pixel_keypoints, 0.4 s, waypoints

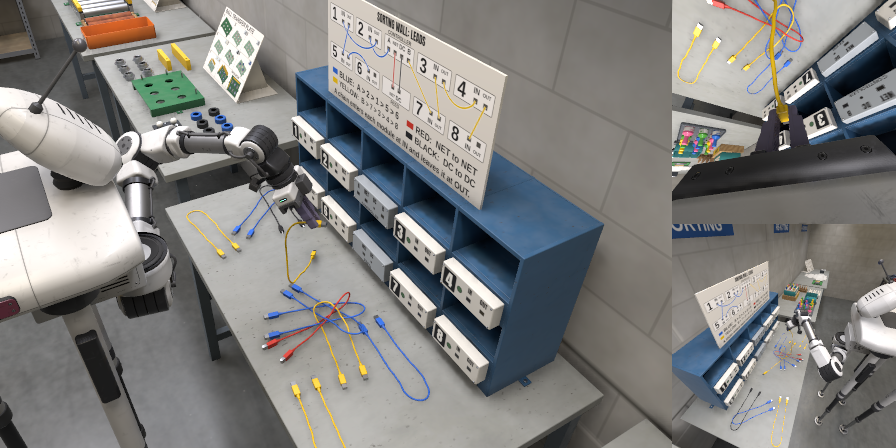R -53 -9 1337, 50 72 48, 14 -61 78, 14. Base. Camera 1173, 0 -78 -62

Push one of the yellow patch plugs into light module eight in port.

R485516453512574464512564457 B500500500
